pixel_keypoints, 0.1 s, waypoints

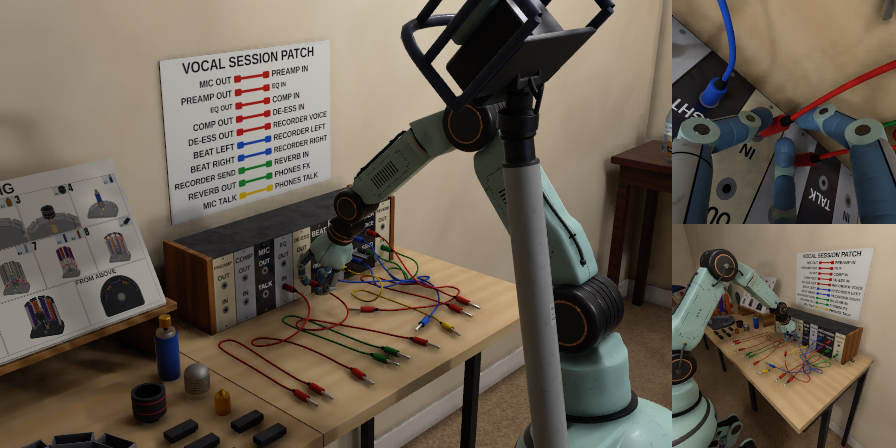R -47 132 1804, -36 70 62, -51 41 -76, 23, tips 0 -19 147, 17 10 147, -16 10 147. Base. Camera 782, 0 -94 -33

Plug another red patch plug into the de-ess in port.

R498535500485581502473596499t500500500i500500500m500500500 B500500500
